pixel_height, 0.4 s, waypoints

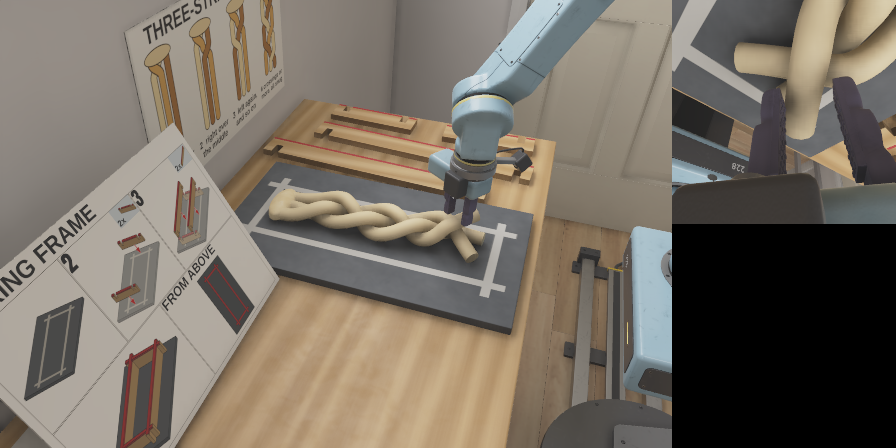R 209 597 784, 0 100 0, -57 0 82, 29. Base. Camera 687, 0 62 79, 100 0 0

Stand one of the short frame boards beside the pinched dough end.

R440178113499480500500 B500500500
